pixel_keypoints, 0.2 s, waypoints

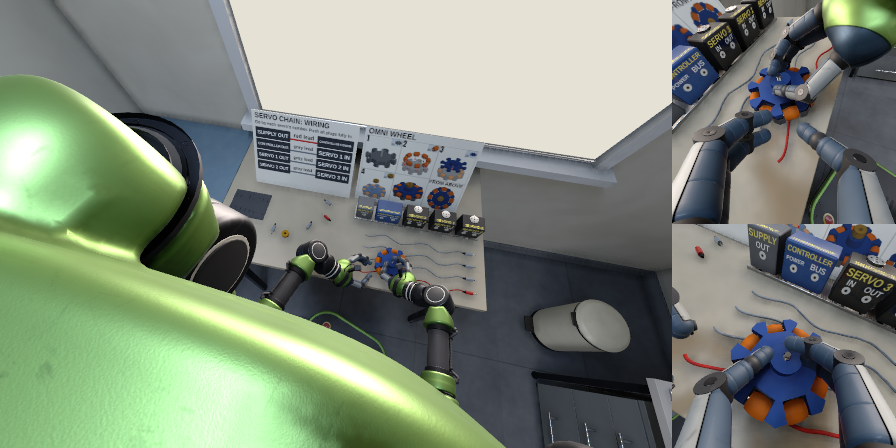R 204 140 922, -9 -46 88, 93 -35 -9, 19, tips 0 -20 145, 12 9 143, -12 24 147. L 110 160 895, 77 2 64, 15 97 -21, 26, tips 0 22 145, 12 -21 146, -12 -21 146. Base. Camera 939, 0 -44 -90

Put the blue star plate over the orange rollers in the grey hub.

R566589506552558504558554506t500510495i500500500m500481494 L504572500531576501529556500t500500500i500500500m500500500 B500500500
